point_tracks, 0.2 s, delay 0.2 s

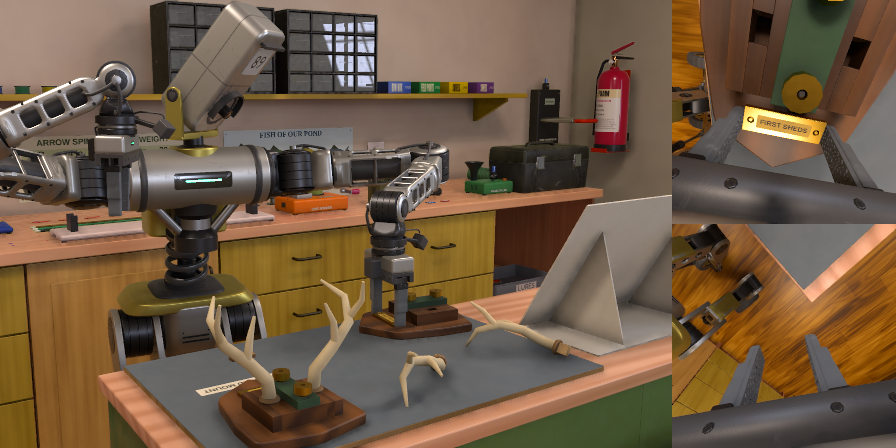R -365 -30 1253, -3 98 17, 4 18 -98, 44. L 101 174 1435, 1 99 17, 43 15 -89, 80. Base. Camera 456, 0 -99 -17
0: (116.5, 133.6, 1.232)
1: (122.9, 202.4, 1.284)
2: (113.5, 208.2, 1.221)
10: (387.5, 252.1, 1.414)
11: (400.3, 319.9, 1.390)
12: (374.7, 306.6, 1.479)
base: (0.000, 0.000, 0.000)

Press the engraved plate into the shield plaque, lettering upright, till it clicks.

0: (116.5, 133.8, 1.232)
1: (122.9, 202.6, 1.285)
2: (113.5, 208.4, 1.221)
10: (387.0, 249.9, 1.415)
11: (398.4, 316.9, 1.395)
12: (375.5, 305.4, 1.474)
